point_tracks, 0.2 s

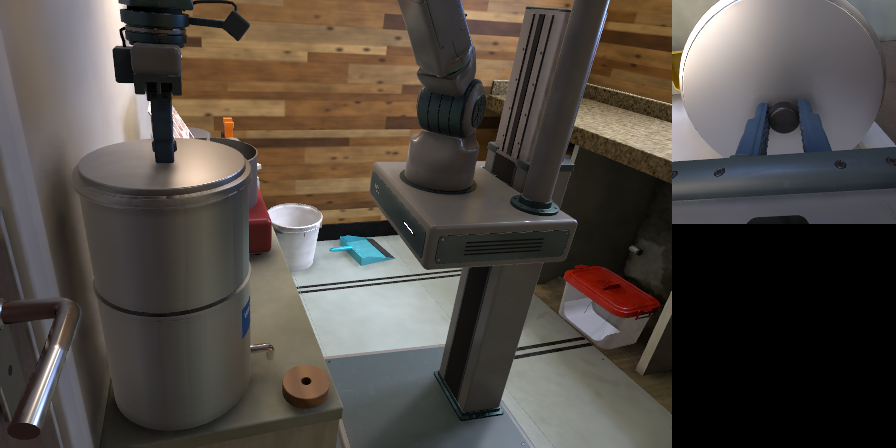R -207 -92 570, -8 90 42, 29 42 -86, 27. Camera 1252, 7 -90 -44
0: (156.3, 41.4, 0.519)
1: (164.1, 141.7, 0.590)
2: (163.4, 152.8, 0.550)

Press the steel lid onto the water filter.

0: (155.8, 40.5, 0.519)
1: (163.9, 142.2, 0.585)
2: (163.3, 151.0, 0.553)
